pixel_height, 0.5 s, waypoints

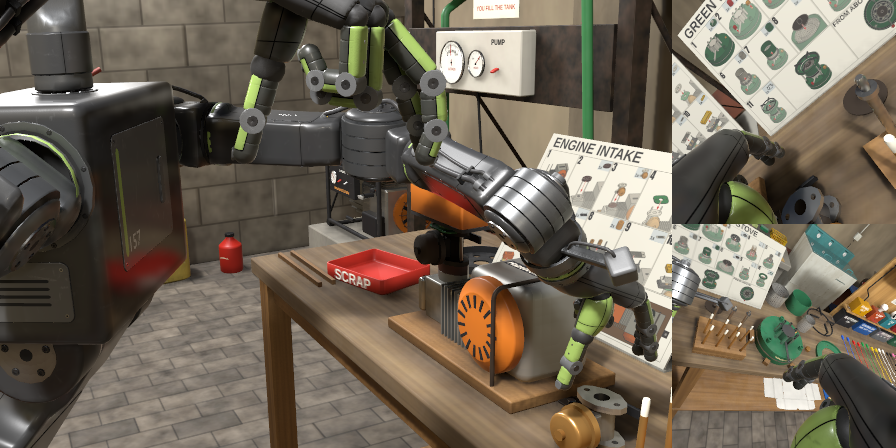R -4 75 488, 0 100 0, 99 0 -10, 96, tips 15 -12 123, 23 106 124, 6 106 125, -10 40 67, -21 39 60. L 281 367 755, 2 99 10, -89 7 -45, 96, tips 15 12 123, 23 -106 124, 6 -106 125, -10 -40 66, -21 -39 60. Base. Camera 474, -1 26 97, 100 4 0

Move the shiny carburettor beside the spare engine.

R334143398500500500500t500500500i499500500m499500500r500500500l500500501 L601416041500502501500t500500500i499500500m500500500r500500500l500500501 B500500500
